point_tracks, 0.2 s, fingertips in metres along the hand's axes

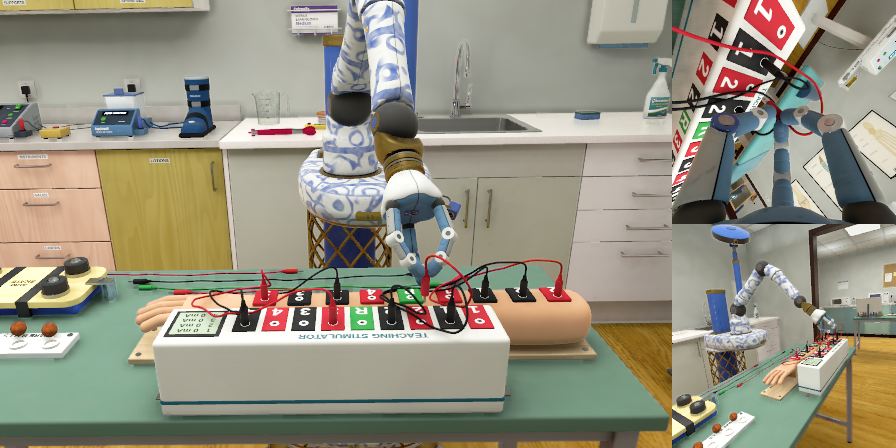R 120 62 703, 11 87 -49, 6 -49 -87, 7, tips 0 -19 147, 8 0 142, -8 0 142. Base. Camera 1297, -2 -94 -34
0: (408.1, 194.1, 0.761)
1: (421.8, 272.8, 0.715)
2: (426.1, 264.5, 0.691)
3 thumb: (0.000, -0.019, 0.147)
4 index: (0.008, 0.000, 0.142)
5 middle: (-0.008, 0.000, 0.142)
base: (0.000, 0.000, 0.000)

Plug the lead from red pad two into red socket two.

0: (408.1, 194.1, 0.761)
1: (422.4, 271.8, 0.712)
2: (425.5, 265.6, 0.694)
4 index: (-0.003, -0.001, 0.137)
5 middle: (0.003, -0.001, 0.138)
